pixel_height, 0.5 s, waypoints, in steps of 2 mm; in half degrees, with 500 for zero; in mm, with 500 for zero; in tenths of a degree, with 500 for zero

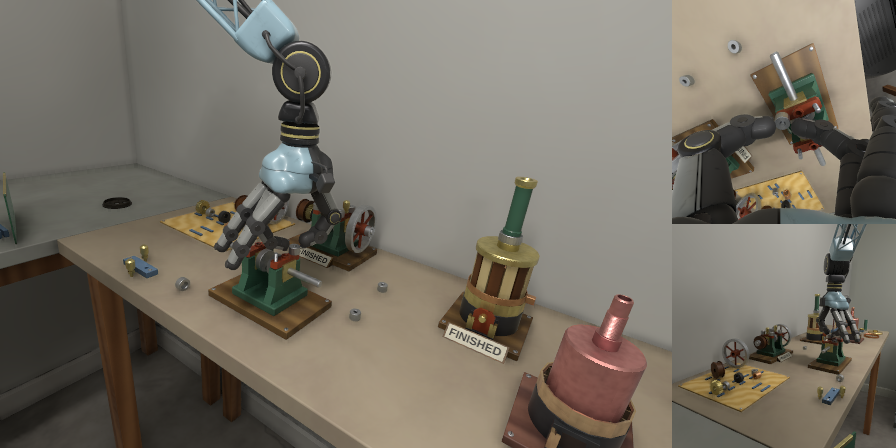R -48 277 594, 0 100 0, -89 0 -46, 17, tips 0 -22 158, 30 110 168, 0 19 161, -30 114 166. Base. Camera 1253, 3 36 93, 100 -9 0

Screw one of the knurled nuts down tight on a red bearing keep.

R294244489500413500506t500498500i500514490m500504499r500509492 B500500500
